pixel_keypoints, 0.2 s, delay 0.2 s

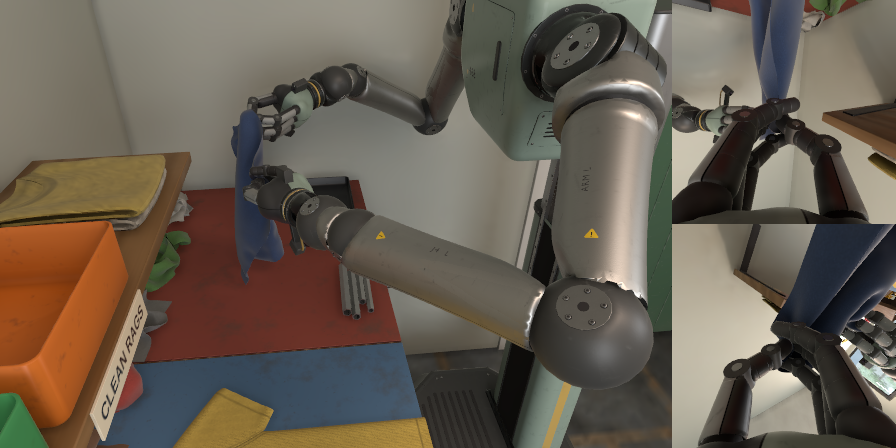R -167 -194 958, -71 48 -53, 65 73 -22, 0, tips 0 0 141, 23 -4 142, 0 11 148, -23 -3 143. L -134 -72 879, -50 -30 81, -86 27 -43, 0, tips 0 -1 143, 23 7 142, 0 -12 149, -23 6 143. Base. Camera 1511, -3 -84 -54

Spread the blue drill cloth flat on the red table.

R458316502410344502416353501t500507496i500500500m500485494r500499499 L453460491416435489426432490t500488493i500500500m500517493r500500500 B500500500
